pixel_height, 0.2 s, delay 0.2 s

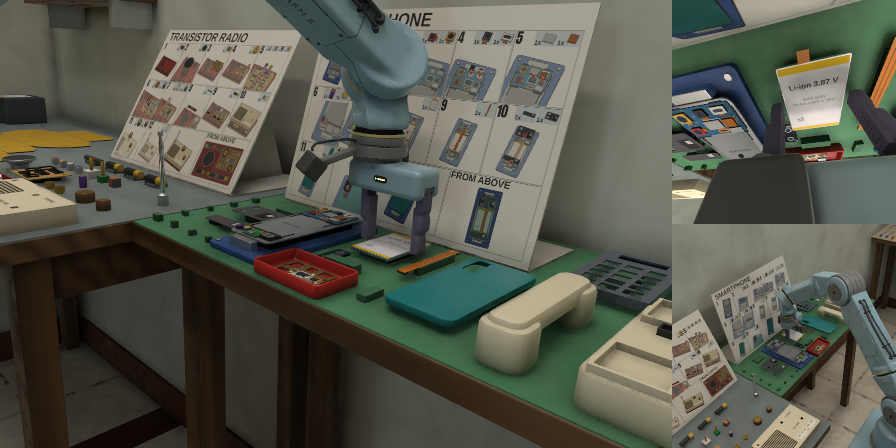R 53 198 669, 0 100 0, 72 0 -69, 63. Camera 222, 1 28 96, 100 -4 0

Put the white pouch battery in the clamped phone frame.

R372230021500500500500
